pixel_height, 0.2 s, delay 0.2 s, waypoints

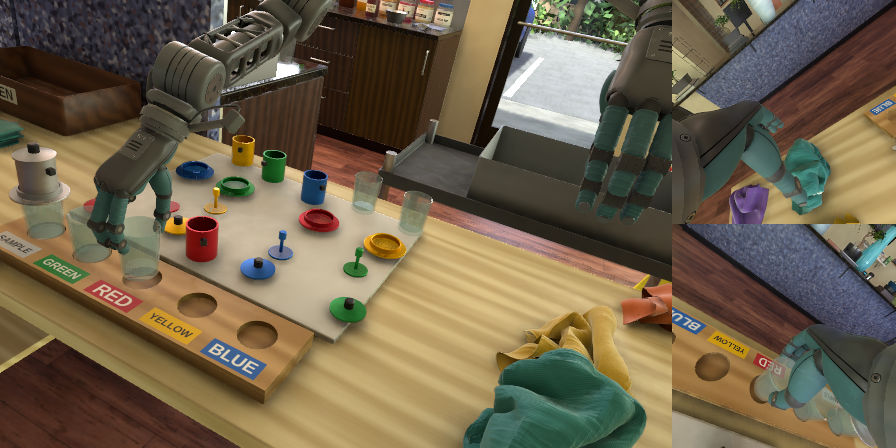R -212 372 566, 0 100 1, -52 1 -85, 49, tips 15 14 124, 24 77 125, 6 77 125, -10 43 56. L 267 148 414, 0 100 0, 45 0 89, 96, tips 15 12 123, 21 -106 124, 4 -106 125, -13 -107 122. Camera 471, 8 49 87, 99 -15 0

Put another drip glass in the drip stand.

R137234097500500500485t501514498i499492499m500492498r500499501 L594179323500500500500
